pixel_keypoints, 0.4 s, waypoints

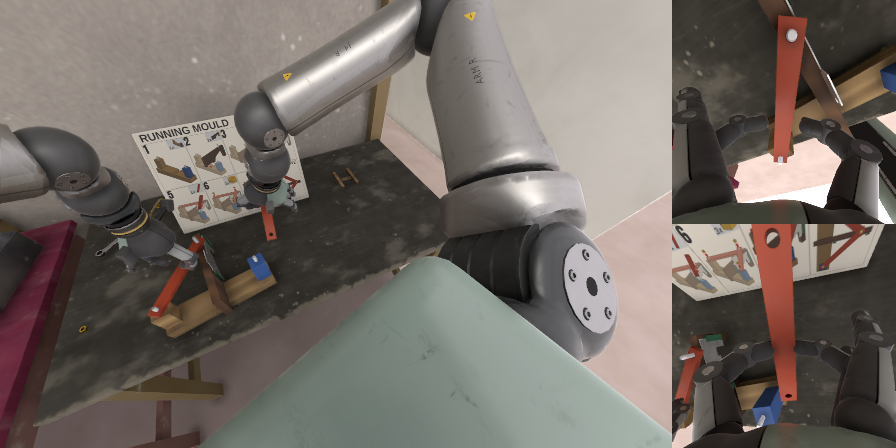R -190 -52 600, -31 25 92, 92 -16 35, 19, tips 0 -19 128, 23 81 144, 0 17 129, -23 77 145. L -370 97 520, -2 63 77, 99 11 -7, 32, tips 0 25 128, 23 -93 137, 0 -24 130, -23 -93 137. Base. Camera 587, 0 -62 -79

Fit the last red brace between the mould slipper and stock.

R414450437415488450424482442t500506498i500500500m500489495r500500500 L280510430335553461308550454t500501501i500490492m500499500r500490492 B500501500
